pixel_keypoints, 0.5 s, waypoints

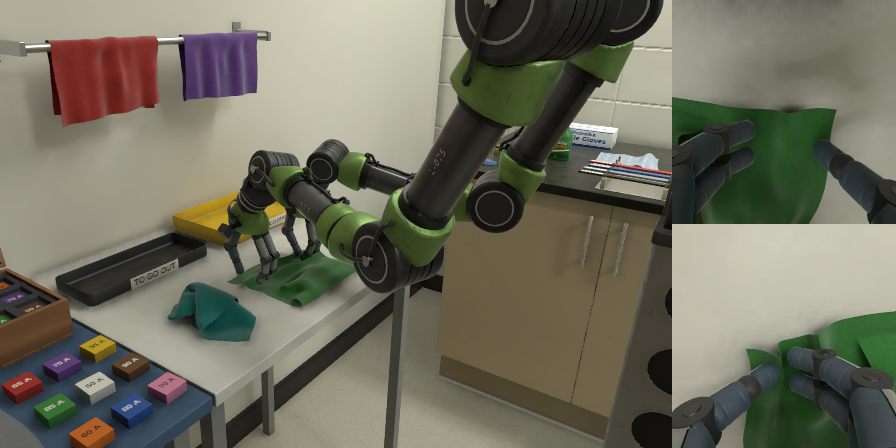R -77 61 1285, -3 93 37, 79 25 -56, 7, tips 0 -12 145, 12 11 146, -12 11 146. L -175 96 1163, -1 93 36, -83 -20 51, 45, tips 0 31 146, 12 -31 147, -12 -30 147. Base. Camera 549, 2 -93 -37

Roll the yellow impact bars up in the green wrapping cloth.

R466466500460536502471542499t500499500i500501500m500501500 L412492502402566504428580501t500500500i500499500m500499500 B500500500
